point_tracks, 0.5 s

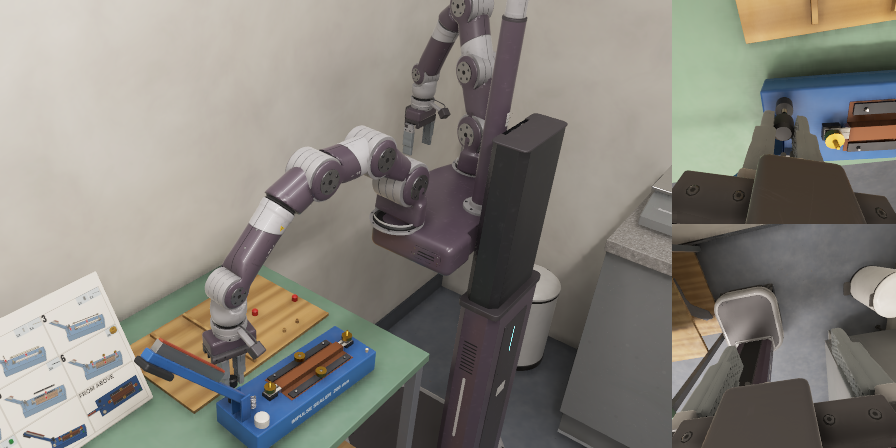R 244 -237 2117, -5 86 51, 63 -38 68, 94. L -210 310 1420, -4 85 52, 85 -25 47, 21. Base. Camera 1127, 5 -86 -51
0: (420.7, 106.5, 2.056)
1: (405.7, 149.9, 2.078)
2: (426.5, 138.5, 2.156)
10: (228.4, 330.6, 1.358)
11: (239.9, 373.3, 1.430)
12: (221.3, 380.4, 1.410)
base: (0.000, 0.000, 0.000)

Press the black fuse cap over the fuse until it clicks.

0: (420.6, 106.5, 2.056)
1: (405.7, 149.9, 2.079)
2: (426.5, 138.6, 2.156)
10: (229.0, 335.5, 1.365)
11: (235.8, 379.5, 1.432)
12: (226.5, 383.1, 1.422)
